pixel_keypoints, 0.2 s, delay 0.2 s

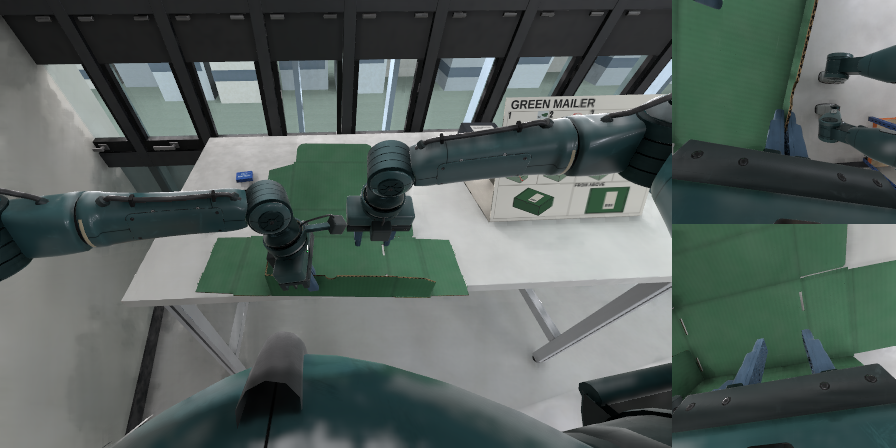R 74 32 551, 0 52 86, 100 0 0, 47. L -46 116 529, 24 67 70, -1 73 -69, 3. Base. Head -10 46. Camera 515, 0 -69 -72

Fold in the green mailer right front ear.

R576467414551532412568532413 L454530502475592505476581497 B500500500
